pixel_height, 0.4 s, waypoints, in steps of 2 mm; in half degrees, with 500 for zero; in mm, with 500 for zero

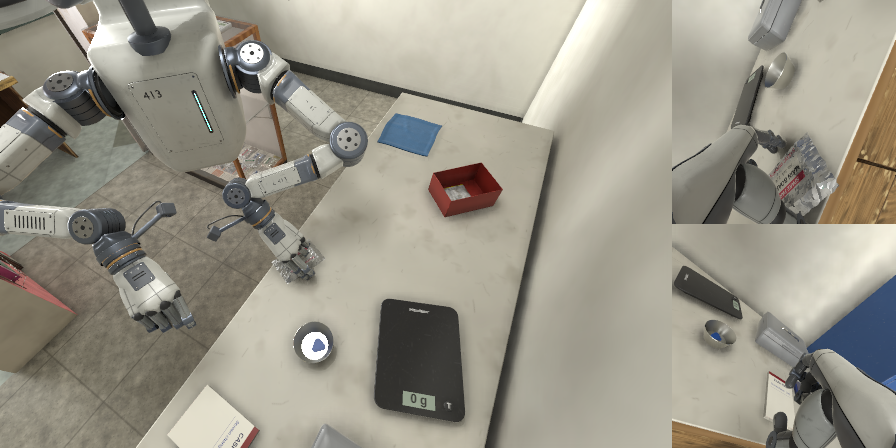R -299 550 187, 19 94 -30, 70 -34 -62, 19, tips 17 23 106, 17 71 108, 6 44 74, -10 40 66, -21 39 60. L -124 667 377, 29 94 16, -58 4 81, 96, tips 15 9 124, 24 -102 125, 6 -103 125, -10 -40 66, -22 -39 60. Camera 1533, -3 81 59, 100 4 0

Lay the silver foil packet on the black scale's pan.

R186318491500500500501t500500500m500500500r500501499l500500500 L296259431500500500497t500497500i500503500m500503500r500500500l500500500
